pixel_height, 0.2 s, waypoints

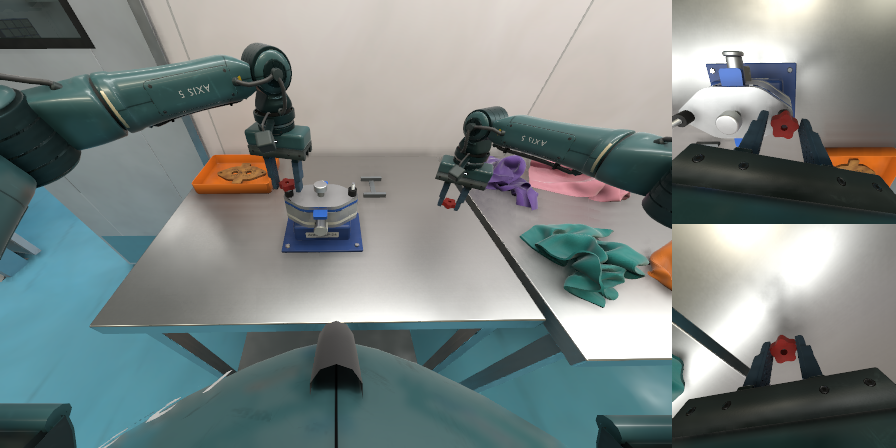R 306 386 471, 0 100 0, -89 0 46, 31. L -106 282 409, 0 100 -1, -97 0 22, 42. Base. Head 0 45. Camera 436, 0 70 71, 100 0 0

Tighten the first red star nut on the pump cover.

R443199062500497500469 L284177172500499500500 B500500500
